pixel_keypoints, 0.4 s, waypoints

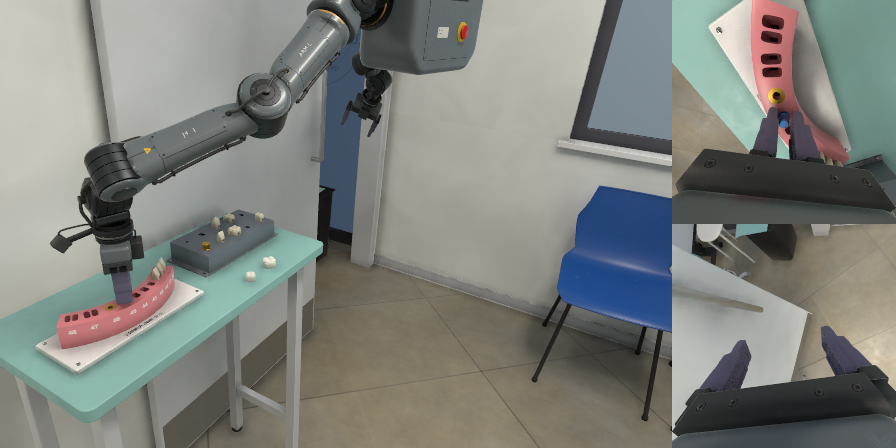R 76 -354 1726, -31 54 78, 91 40 8, 94. L -414 135 929, -5 90 43, -38 -41 83, 19. Base. Camera 618, 6 -90 -42

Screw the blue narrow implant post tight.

R532317500 L281520501283596494295608507 B500500500
